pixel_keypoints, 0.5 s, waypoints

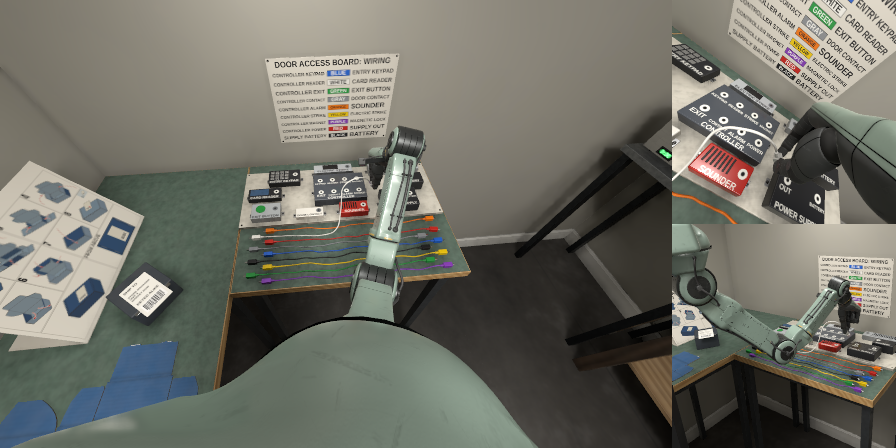R 128 -141 857, -2 62 78, -9 -78 62, 0, tips 19 43 149, 21 70 151, 8 54 75, -13 51 67. Base. Head 14 53. Camera 1568, 0 -60 -80

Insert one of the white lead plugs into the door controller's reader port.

R529375568507416541506411540t503521493i504479492m500500501r500500500 B500500500 E499500
